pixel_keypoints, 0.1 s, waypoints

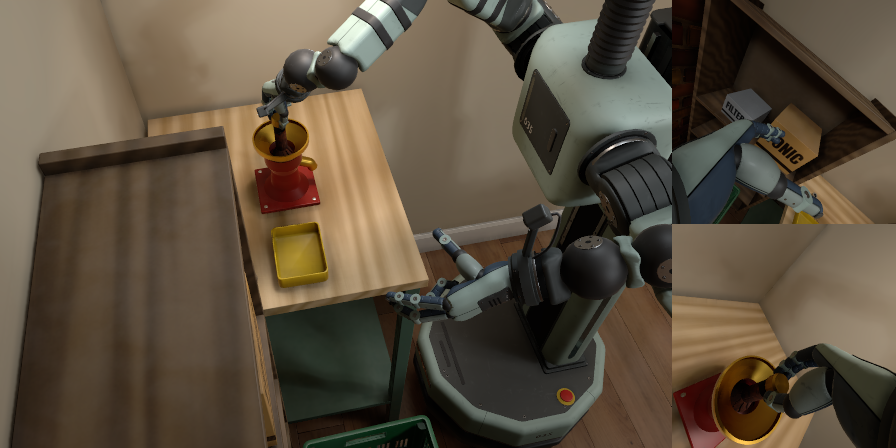R -114 -207 1218, 1 62 78, -52 -67 53, 21, tips 13 24 104, 20 57 105, 6 58 105, -9 34 53. L 101 54 764, -71 -38 60, 57 -80 17, 81, tips 13 11 103, 20 -89 104, 5 -89 105, -9 -33 56. Base. Camera 1833, -2 -62 -78

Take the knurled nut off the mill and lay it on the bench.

R437269500446347504437338495t501512497i499493498m500494498r500500497 L662631500t500500500i500500500m500500500r500500500 B500500500
